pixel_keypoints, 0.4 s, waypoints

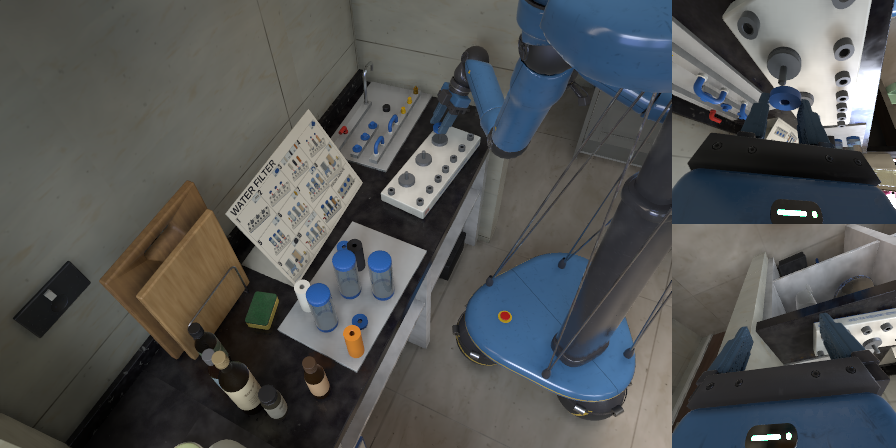R 601 -335 1522, -10 45 89, -61 68 -41, 94. L 321 -308 1586, -33 70 63, 35 71 -61, 41. Base. Camera 1988, -13 -60 -79

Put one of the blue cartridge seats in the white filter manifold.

R719290500 L621302505606358508598344504 B500500500
